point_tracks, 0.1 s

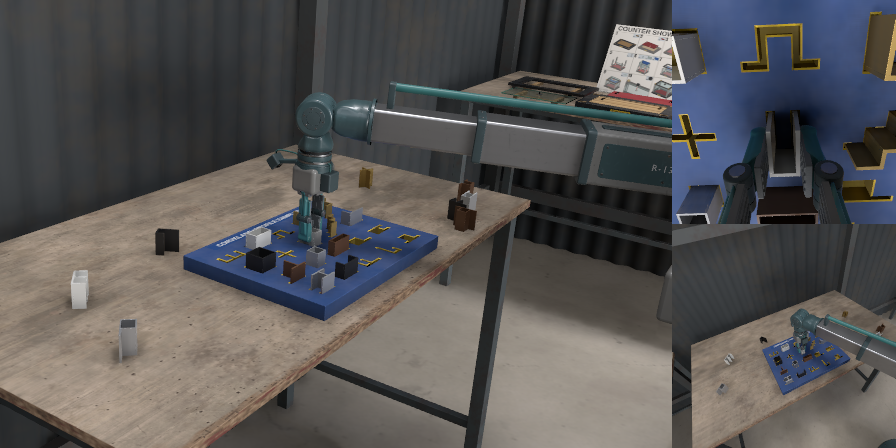R -49 13 1539, -7 93 36, 55 -27 79, 21. Base. Camera 1465, 6 -93 -36
0: (312.7, 170.1, 1.495)
1: (303.0, 233.0, 1.523)
2: (315.2, 227.1, 1.555)
base: (0.000, 0.000, 0.000)

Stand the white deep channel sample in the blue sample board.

0: (312.6, 170.5, 1.497)
1: (300.6, 234.6, 1.517)
2: (317.4, 226.7, 1.561)
